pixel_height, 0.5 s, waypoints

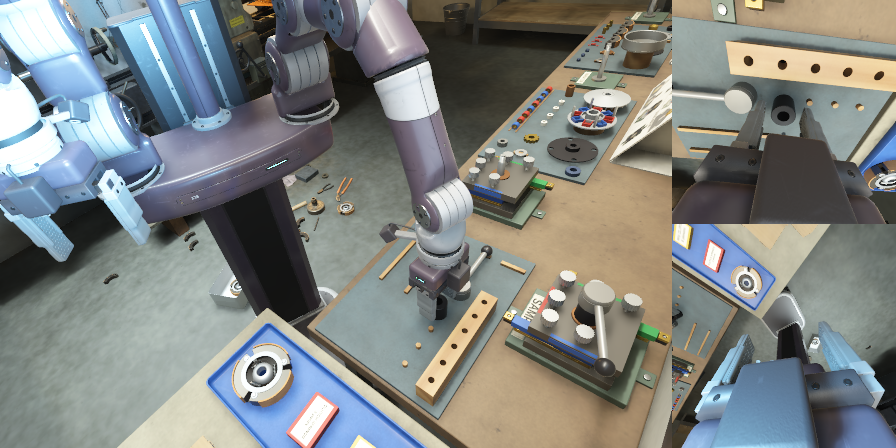R -350 284 339, 0 100 0, -99 0 -12, 94. L 87 568 396, 0 100 1, -72 0 -69, 50. Base. Camera 613, -11 67 74, 99 16 0

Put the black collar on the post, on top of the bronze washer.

R100238330 L437300043500500500450 B500500500
